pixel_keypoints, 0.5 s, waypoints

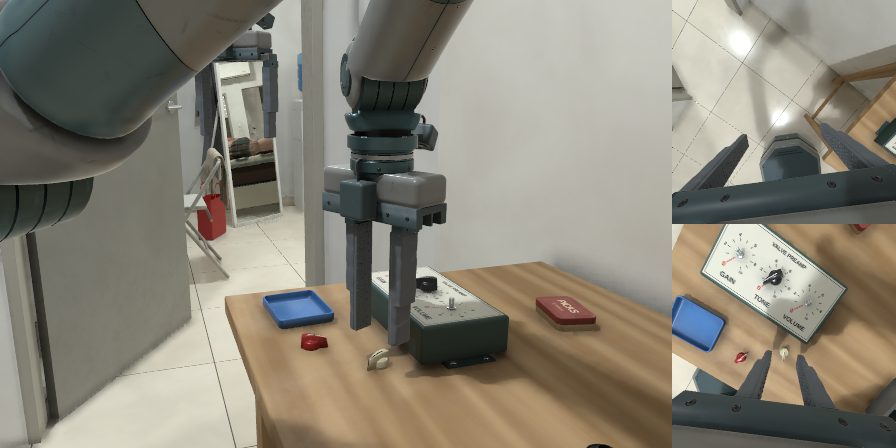R 46 107 611, 0 97 23, 69 17 -71, 44. L -177 -168 1021, 0 97 23, 89 10 -44, 128. Camera 1074, 0 -97 -23

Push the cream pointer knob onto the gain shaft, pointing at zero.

R545532513 L398255500
